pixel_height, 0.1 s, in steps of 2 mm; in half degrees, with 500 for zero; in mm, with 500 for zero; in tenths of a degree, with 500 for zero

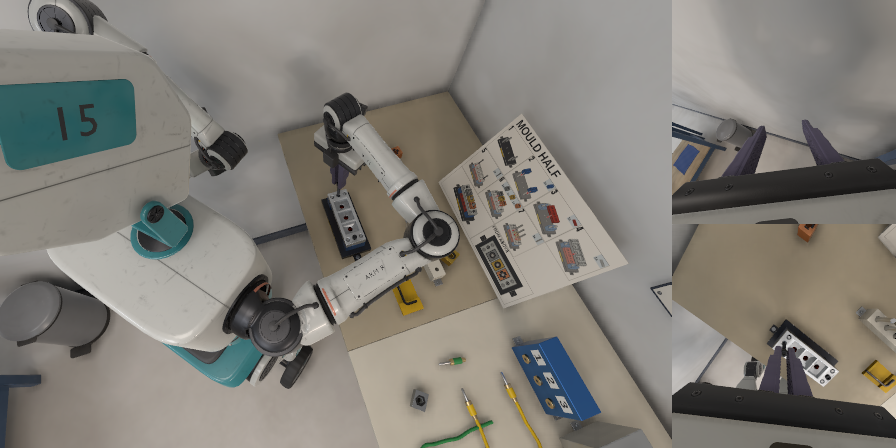R 17 759 477, -1 100 0, 75 0 -66, 11. L -370 714 509, -61 69 39, 68 20 70, 67. Base. Camera 1780, 1 91 42, 100 -1 0

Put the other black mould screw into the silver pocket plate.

R338182508500500500490
